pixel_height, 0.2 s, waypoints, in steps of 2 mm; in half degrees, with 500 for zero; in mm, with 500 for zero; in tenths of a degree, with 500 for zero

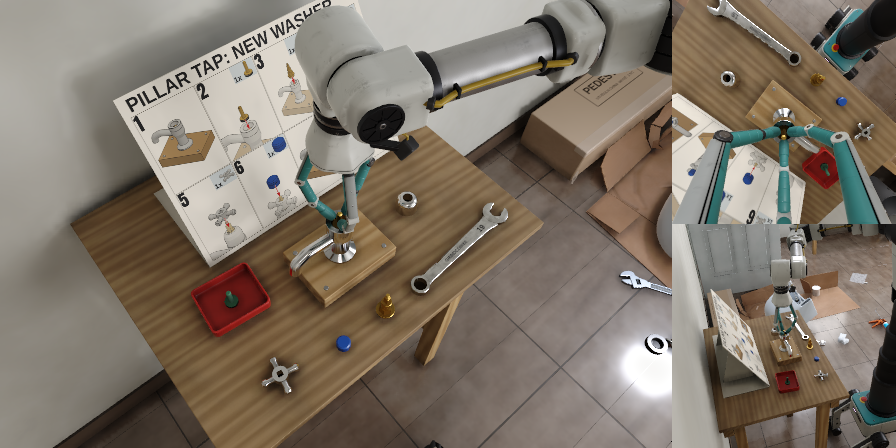R 3 662 433, 0 100 -1, -68 0 -74, 11, tips 0 -13 199, 10 6 199, -10 6 200. Base. Camera 1633, 0 85 53, 100 0 0

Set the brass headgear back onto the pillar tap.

R340210492500499500519t500491500i508505500m491506500 B500500500
